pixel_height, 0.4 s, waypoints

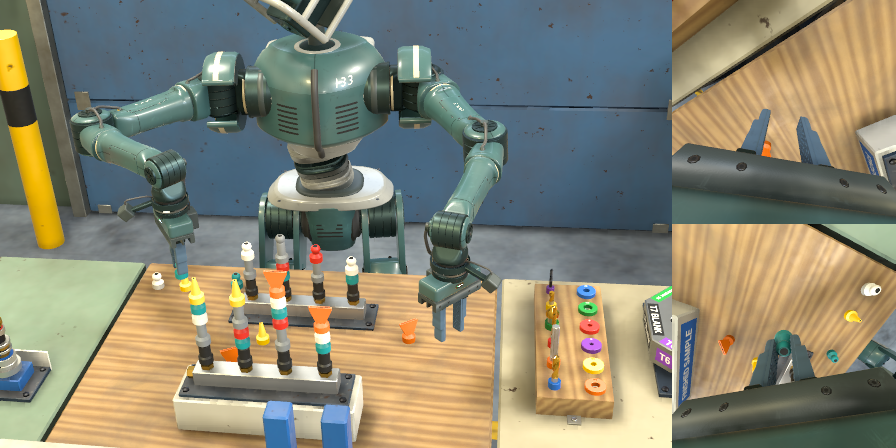R -360 1017 1592, -1 100 0, -43 0 90, 18. L 146 1074 1422, -1 100 0, -78 -1 -63, 36. Base. Camera 1179, -3 51 86, 100 6 0

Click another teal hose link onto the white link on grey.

R219233205500500500496 L448328105500500500500
